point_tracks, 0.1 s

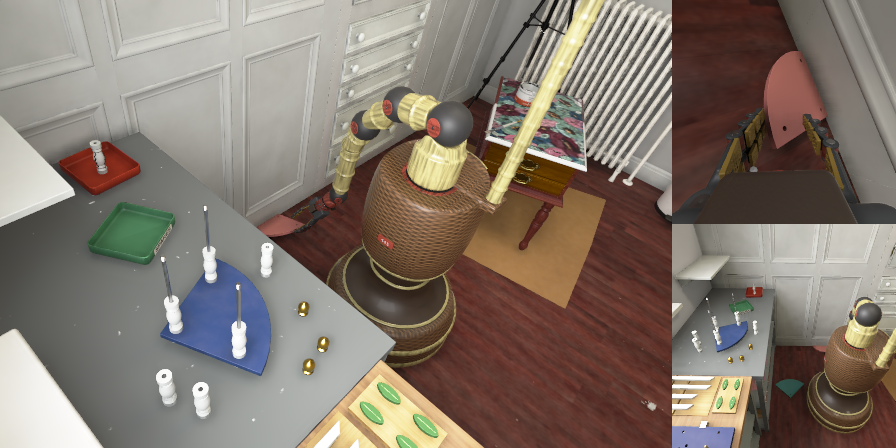R -180 -4 2171, -69 45 57, -36 -89 27, 61. Base. Camera 1628, 14 -70 -70
0: (313.6, 210.1, 2.103)
1: (299.5, 229.8, 2.160)
2: (293.6, 214.4, 2.182)
base: (0.000, 0.000, 0.000)

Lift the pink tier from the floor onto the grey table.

0: (313.3, 208.5, 2.110)
1: (298.7, 228.1, 2.164)
2: (292.5, 212.9, 2.184)
